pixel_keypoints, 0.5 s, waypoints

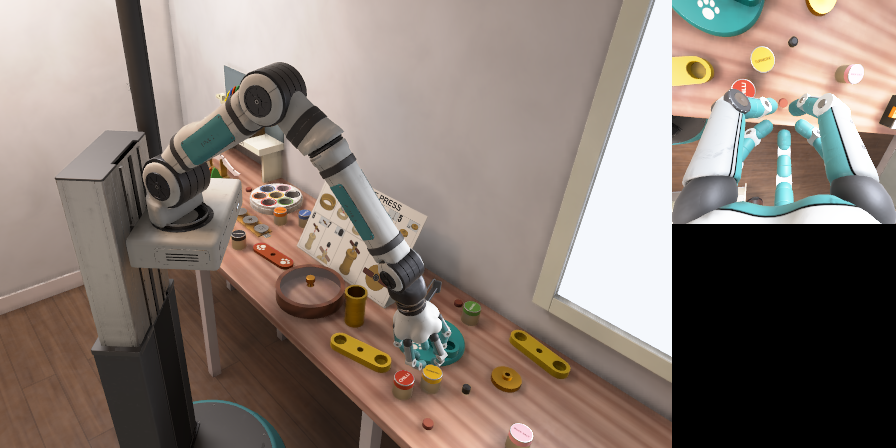R 198 286 1122, 29 80 53, 0 55 -83, 32, tips 0 -27 145, 22 -7 145, 14 18 145, -13 18 145, -22 -7 145. Base. Camera 1004, 4 -85 -52

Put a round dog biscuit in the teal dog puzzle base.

R604696507594739508598770502t500500501i504499502m502504502r498504502l496499502
